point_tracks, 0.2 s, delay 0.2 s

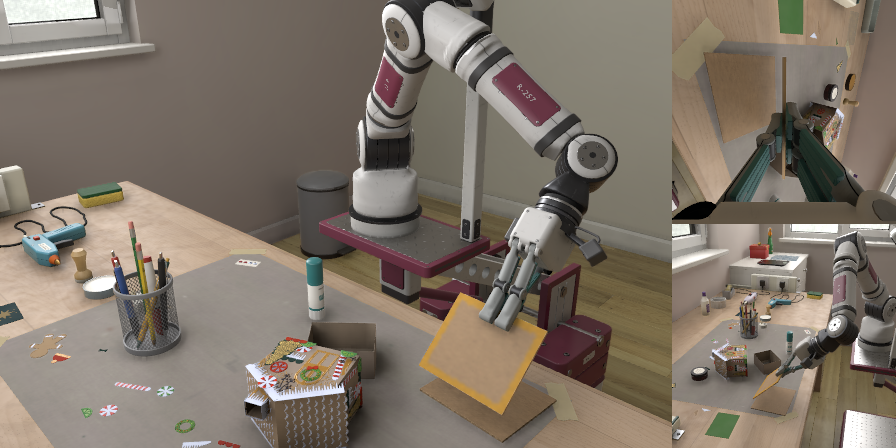R 221 123 825, -52 84 -15, -57 -47 -68, 2. Camera 546, -4 -93 -37
0: (542.1, 239.2, 0.842)
1: (503.1, 317.7, 0.832)
2: (496.7, 311.7, 0.817)

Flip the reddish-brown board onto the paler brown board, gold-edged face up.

0: (542.7, 249.9, 0.846)
1: (503.9, 328.2, 0.835)
2: (498.2, 322.9, 0.821)
